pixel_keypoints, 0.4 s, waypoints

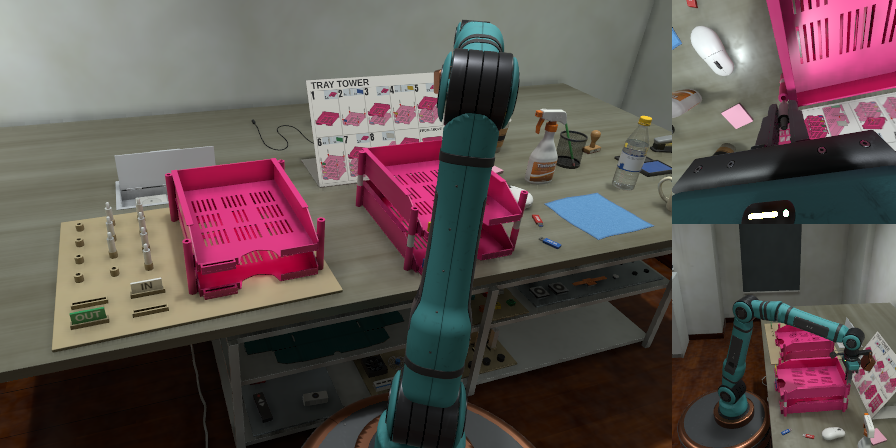R 329 -264 1477, -4 86 52, -94 14 -31, 14. Camera 734, 4 -85 -52

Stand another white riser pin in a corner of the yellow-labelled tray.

R627300510623364508617365511
